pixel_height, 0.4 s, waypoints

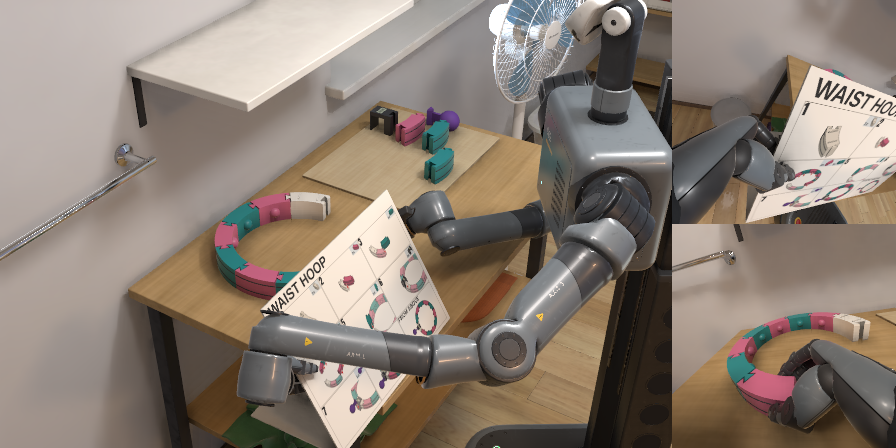R -2 1166 1538, -54 67 -52, -71 -3 70, 32, tips 17 21 123, 26 70 125, 6 70 125, -15 70 121. L -70 1056 1108, 67 50 55, 74 -51 -44, 0, tips 17 -39 124, 24 -52 125, 6 -53 124, -13 -54 121. Camera 1205, -1 57 82, 100 2 0

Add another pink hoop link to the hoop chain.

R345264038500500500500t500499500i500501500m500501500r500501500 L305368149500500500500t507468484i498522490m500508496r499503499
